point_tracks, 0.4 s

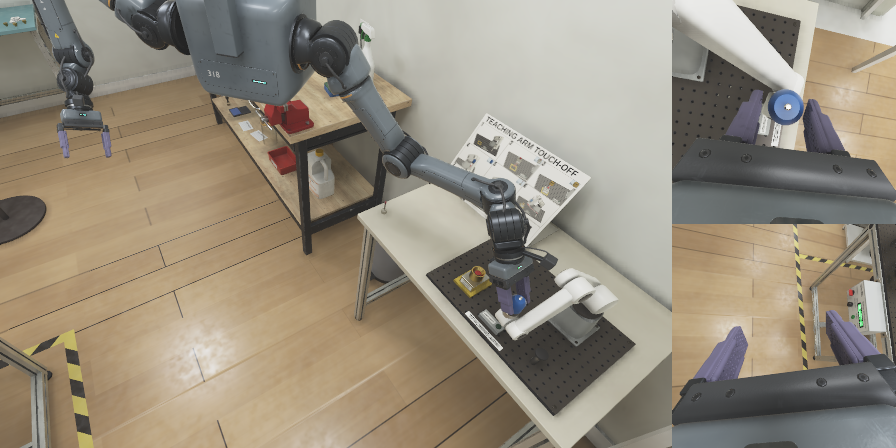R -742 -211 1068, 12 99 8, -71 14 -69, 94. L 438 192 871, 27 91 31, -85 38 -37, 50. Base. Camera 1752, 2 -67 -74
0: (79.8, 111.7, 1.059)
1: (108.8, 152.2, 1.107)
2: (63.4, 152.5, 1.029)
10: (508.7, 258.2, 0.833)
11: (504.8, 308.2, 0.858)
12: (523.9, 295.1, 0.884)
base: (0.000, 0.000, 0.000)

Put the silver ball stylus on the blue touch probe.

0: (79.8, 111.7, 1.059)
1: (108.9, 152.2, 1.107)
2: (63.5, 152.5, 1.029)
10: (504.3, 247.8, 0.833)
11: (500.5, 298.1, 0.857)
12: (519.7, 285.3, 0.883)
base: (0.000, 0.000, -0.001)
